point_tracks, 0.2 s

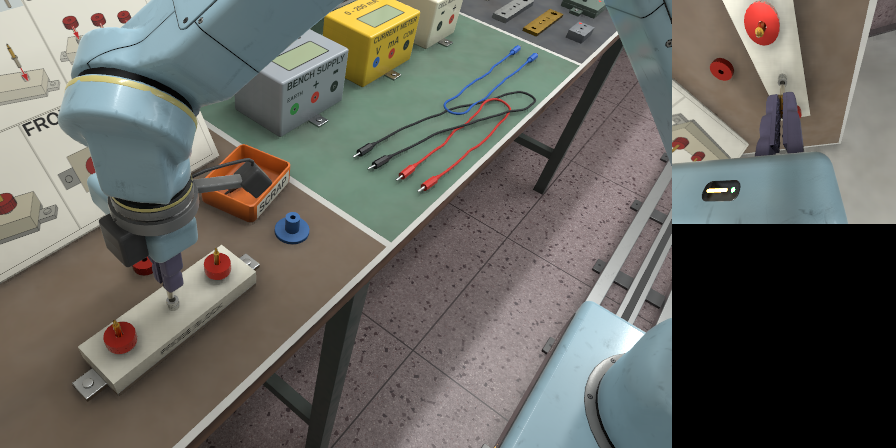R -159 49 498, -11 69 72, 74 54 -41, 4. Camera 490, 11 -68 -72
0: (150.0, 179.9, 0.412)
1: (160.4, 266.7, 0.503)
2: (175.8, 281.5, 0.493)

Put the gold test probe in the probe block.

0: (151.0, 184.5, 0.416)
1: (162.4, 271.2, 0.506)
2: (175.1, 283.4, 0.498)
